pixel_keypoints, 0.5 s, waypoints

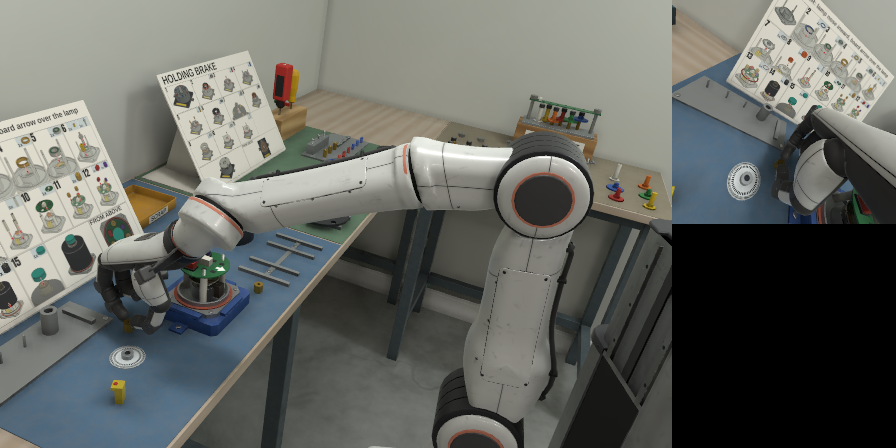R -331 158 959, -20 85 49, -83 -41 38, 1, tips 24 50 155, 26 80 157, 10 64 89, -14 61 80, -31 59 73. Base. Camera 1489, 14 -88 -45

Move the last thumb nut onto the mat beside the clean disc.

R297555501299649502292643500t501509495i501492495m500500500r500500500l501500501 B500500500
